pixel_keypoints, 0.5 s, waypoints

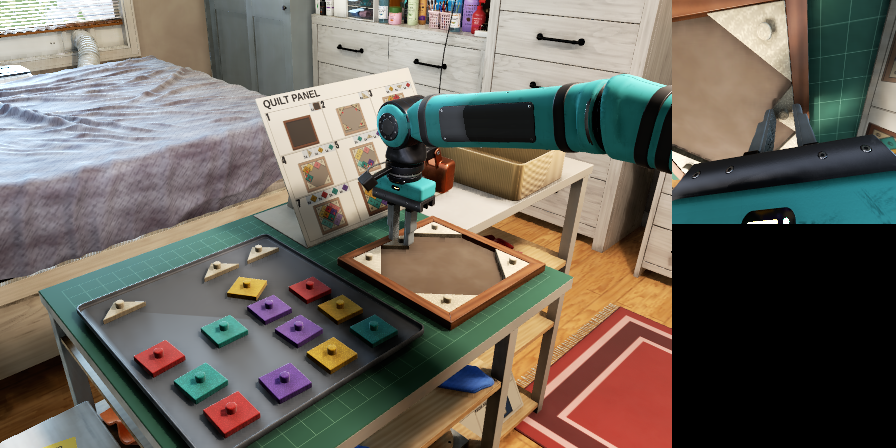R 125 22 1112, 1 89 45, -73 -30 61, 25. Camera 1411, -1 -89 -45

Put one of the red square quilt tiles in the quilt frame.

R566421493573515492553502495
